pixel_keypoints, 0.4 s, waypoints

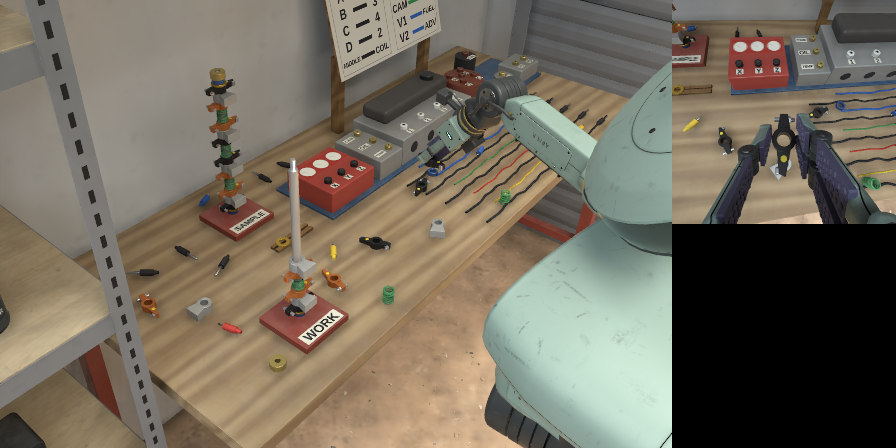R 202 -151 1442, -38 32 87, 74 -46 49, 27. Base. Camera 1674, 0 -79 -61

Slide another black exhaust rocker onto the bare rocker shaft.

R604311424560375409566358415
